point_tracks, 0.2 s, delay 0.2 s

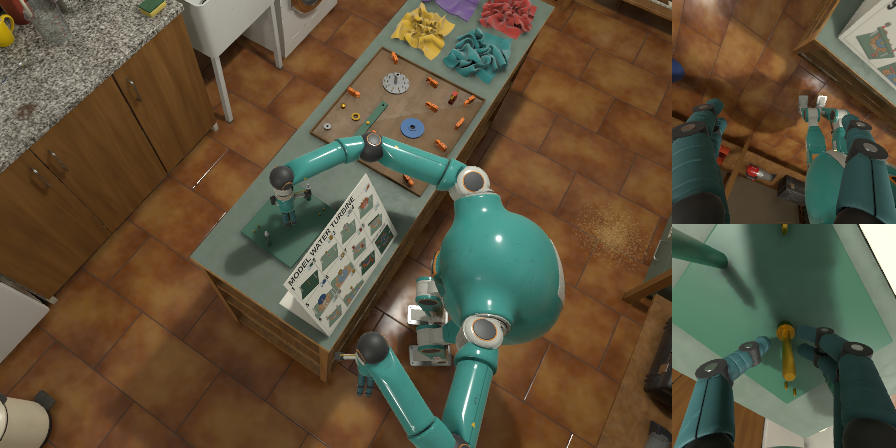R -160 -31 1621, -1 44 90, 26 87 -42, 30, tips 0 -24 146, 12 23 146, -12 23 146. L 79 380 1315, -2 42 91, 6 -90 42, 126, tips 0 75 145, 12 -74 147, -12 -74 147. Base. Camera 1520, 2 -42 -91
0: (284.0, 196.3, 1.514)
1: (285.4, 207.5, 1.632)
2: (288.6, 220.3, 1.611)
3: (0.000, -0.024, 0.146)
4: (0.012, 0.023, 0.146)
5: (-0.012, 0.023, 0.146)
10: (367.5, 355.6, 1.206)
11: (364.8, 336.3, 1.346)
12: (363.2, 391.7, 1.284)
13: (0.000, 0.075, 0.145)
14: (0.012, -0.074, 0.147)
15: (-0.012, -0.074, 0.147)
base: (0.000, 0.000, 0.000)

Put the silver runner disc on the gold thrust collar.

0: (289.1, 177.1, 1.456)
1: (290.2, 190.1, 1.574)
2: (293.5, 203.1, 1.553)
4: (0.012, 0.024, 0.147)
10: (367.6, 355.6, 1.206)
11: (364.9, 336.3, 1.346)
12: (363.2, 391.8, 1.284)
